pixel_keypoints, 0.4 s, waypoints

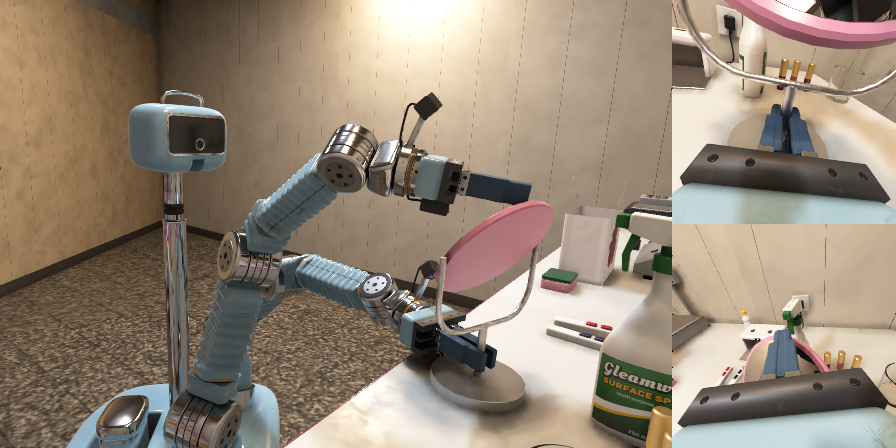R 227 -38 562, 94 23 -24, -29 18 -94, 0. L 205 188 635, 55 24 -80, -83 7 -55, 12. Camera 1245, 4 -98 -19

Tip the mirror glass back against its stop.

R559420511651450512652453513 L585648501640706506649701496
